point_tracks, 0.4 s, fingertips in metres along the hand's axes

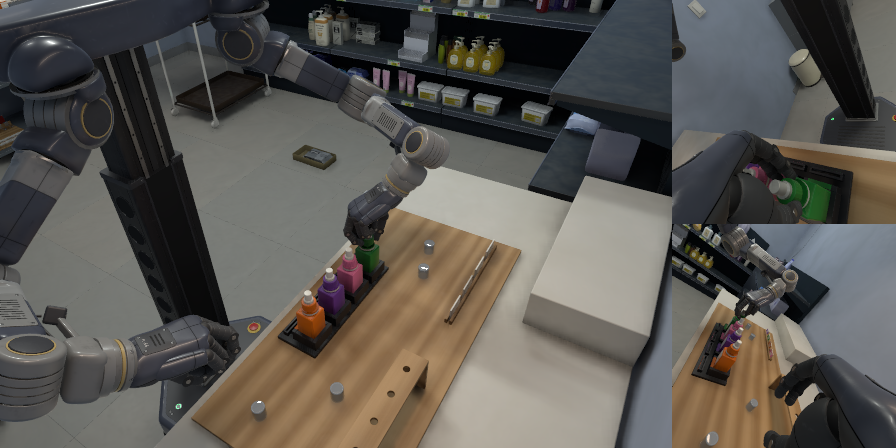R -175 196 684, 32 59 74, 73 -65 20, 36, tips 15 22 124, 24 72 125, 6 72 125, -10 40 66, -22 40 59. L 67 27 1050, 6 78 62, 98 -16 11, 20, tips 16 -28 124, 24 -63 126, 6 -63 125, -10 -41 57, -22 -41 52. Base. Camera 803, -5 -78 -63
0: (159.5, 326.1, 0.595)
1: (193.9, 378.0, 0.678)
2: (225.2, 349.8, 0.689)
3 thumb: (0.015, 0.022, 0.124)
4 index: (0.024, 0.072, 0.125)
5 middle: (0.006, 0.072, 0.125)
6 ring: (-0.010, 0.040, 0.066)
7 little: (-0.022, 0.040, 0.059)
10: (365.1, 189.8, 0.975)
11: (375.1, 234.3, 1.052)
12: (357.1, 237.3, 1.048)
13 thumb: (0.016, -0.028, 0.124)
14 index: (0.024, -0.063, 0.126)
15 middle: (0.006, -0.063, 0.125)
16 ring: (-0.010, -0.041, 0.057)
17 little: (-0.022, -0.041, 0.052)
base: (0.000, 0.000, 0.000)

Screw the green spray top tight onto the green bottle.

0: (159.4, 326.2, 0.595)
1: (193.8, 378.0, 0.678)
2: (225.0, 349.9, 0.689)
7 little: (-0.021, 0.040, 0.059)
10: (365.3, 189.9, 0.975)
11: (371.0, 237.9, 1.044)
12: (361.1, 234.2, 1.055)
13 thumb: (0.015, -0.040, 0.121)
14 index: (0.023, -0.057, 0.124)
15 middle: (0.006, -0.057, 0.123)
16 ring: (-0.011, -0.042, 0.057)
17 little: (-0.021, -0.042, 0.051)
base: (0.000, 0.000, -0.001)
